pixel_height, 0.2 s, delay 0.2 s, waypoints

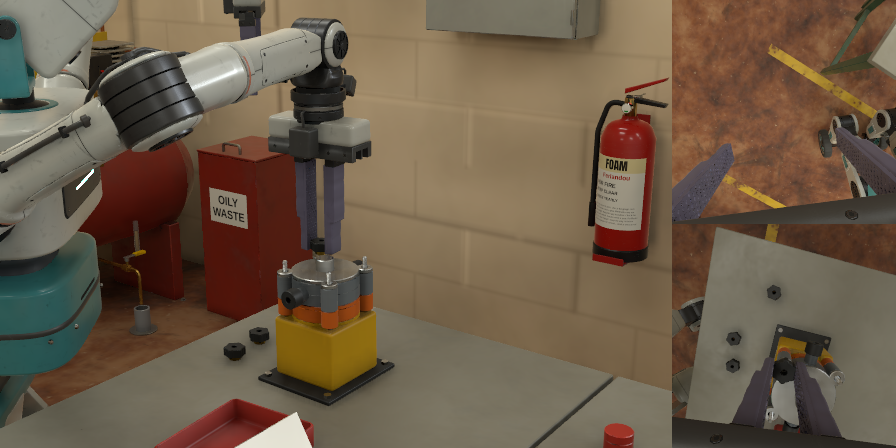R -26 405 1218, 0 100 0, 84 0 -55, 26. L -153 276 1742, 0 100 0, 1 0 -100, 128. Camera 572, 0 30 95, 100 2 0

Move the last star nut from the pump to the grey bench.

R320240167500394500474 L252081296
